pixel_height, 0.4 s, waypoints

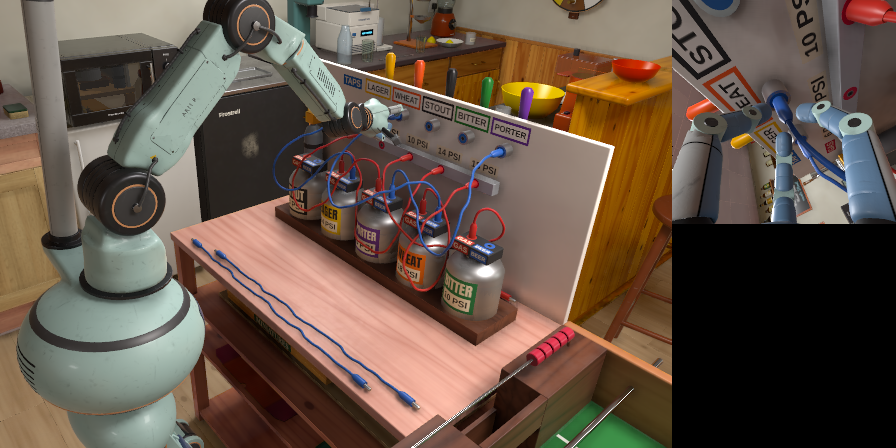R 152 462 1461, 50 22 83, -77 55 32, 29, tips 0 -22 147, 20 11 146, -19 11 147. Base. Camera 844, 1 47 88, 100 -3 0

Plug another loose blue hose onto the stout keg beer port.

R387116384500500500502t500500500i500501500m500500500 B500500500
